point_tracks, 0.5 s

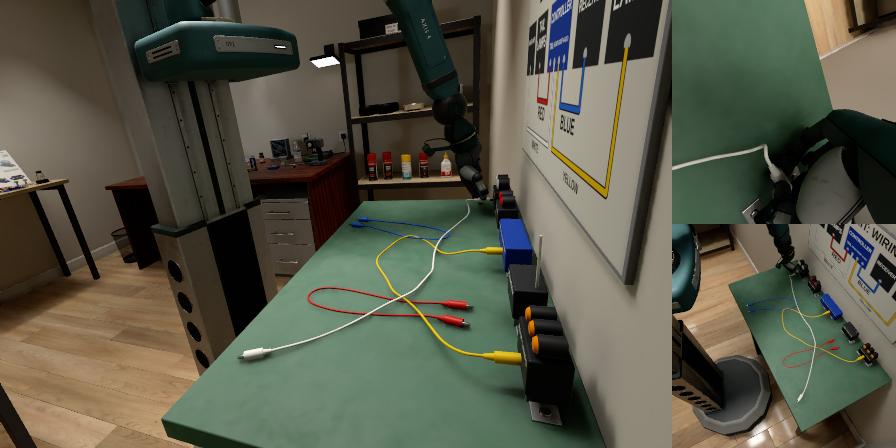R 357 -52 818, 38 87 -31, 33 19 92, 1, tips 17 36 106, 20 59 108, 6 46 63. Base. Camera 298, -12 -94 -33
0: (460.5, 159.9, 0.855)
1: (485.5, 200.0, 0.808)
2: (484.9, 202.2, 0.827)
3: (0.017, 0.036, 0.106)
4: (0.020, 0.059, 0.108)
5: (0.006, 0.046, 0.063)
base: (0.000, 0.000, 0.000)

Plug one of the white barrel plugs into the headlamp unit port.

0: (463.6, 159.4, 0.853)
1: (488.8, 199.6, 0.807)
2: (488.1, 201.7, 0.825)
3: (0.020, 0.055, 0.095)
4: (0.022, 0.041, 0.095)
5: (0.006, 0.045, 0.062)
base: (0.000, 0.000, -0.001)
